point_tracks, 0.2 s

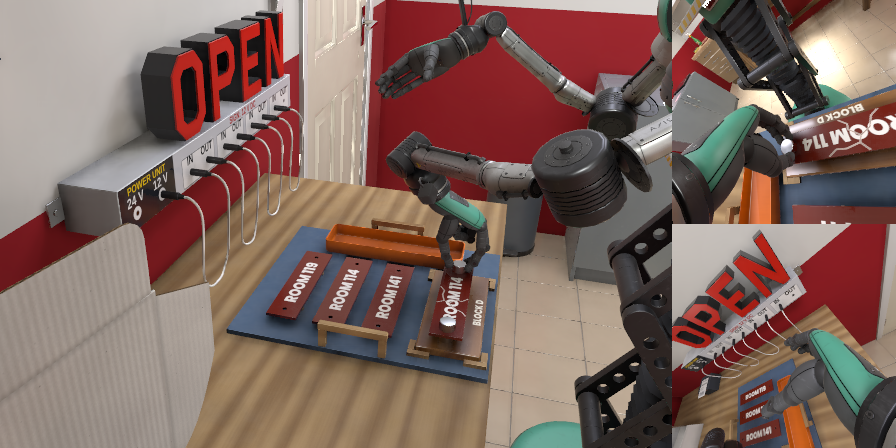R 137 -290 1275, -51 69 -51, -72 -2 69, 96, tips 15 -12 123, 21 106 124, 4 106 125, -13 107 122, -28 104 102. L 221 68 1135, -3 89 45, -100 -2 -3, 17, tips 14 -30 124, 25 -62 125, 6 -63 125, -10 -40 61, -21 -40 55. Base. Camera 633, 2 -89 -45
0: (429.0, 46.6, 1.336)
1: (426.5, 75.2, 1.235)
2: (380.7, 82.9, 1.315)
3: (0.015, -0.012, 0.123)
4: (0.021, 0.106, 0.124)
5: (0.004, 0.106, 0.125)
6: (-0.013, 0.107, 0.122)
7: (-0.028, 0.104, 0.102)
10: (466.8, 200.0, 1.081)
11: (448.0, 260.6, 1.135)
12: (468.7, 261.1, 1.136)
13: (0.014, -0.030, 0.124)
14: (0.025, -0.062, 0.125)
15: (0.006, -0.063, 0.125)
16: (-0.010, -0.040, 0.061)
17: (-0.021, -0.040, 0.055)
base: (0.000, 0.000, 0.000)

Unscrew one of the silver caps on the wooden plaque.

0: (429.1, 46.5, 1.335)
1: (426.7, 75.2, 1.234)
2: (380.8, 82.9, 1.314)
10: (466.4, 199.7, 1.081)
11: (453.1, 261.8, 1.131)
12: (463.4, 259.3, 1.140)
13: (0.015, -0.043, 0.120)
14: (0.023, -0.055, 0.123)
15: (0.006, -0.058, 0.123)
16: (-0.010, -0.040, 0.059)
17: (-0.021, -0.040, 0.053)
